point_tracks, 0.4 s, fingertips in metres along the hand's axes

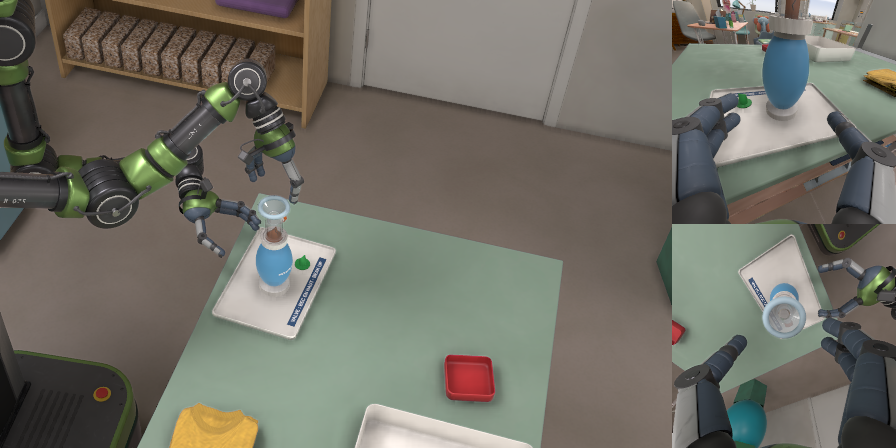R -123 -80 1825, -5 70 71, -75 -50 44, 84, tips 0 -51 146, 12 50 147, -12 50 147. L -222 28 2032, 76 61 -23, -61 54 -57, 98, tips 0 58 145, 12 -57 146, -12 -57 146. Base. Camera 2414, 5 -70 -72
0: (273.8, 137.9, 1.740)
1: (292.6, 195.9, 1.803)
2: (255.6, 171.3, 1.848)
3 thumb: (0.000, -0.051, 0.146)
4 index: (0.012, 0.050, 0.147)
5 middle: (-0.012, 0.050, 0.147)
10: (197.6, 203.1, 2.060)
11: (218.0, 250.2, 1.998)
12: (253.6, 221.3, 2.066)
13 thumb: (0.000, 0.058, 0.145)
14 index: (0.012, -0.057, 0.146)
15 middle: (-0.012, -0.057, 0.146)
base: (0.000, 0.000, 0.000)

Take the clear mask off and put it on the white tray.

0: (273.8, 140.8, 1.743)
1: (292.6, 198.5, 1.806)
2: (255.6, 173.9, 1.851)
10: (199.8, 205.2, 2.058)
11: (220.2, 252.6, 1.996)
12: (255.9, 223.3, 2.064)
13 thumb: (0.000, 0.059, 0.145)
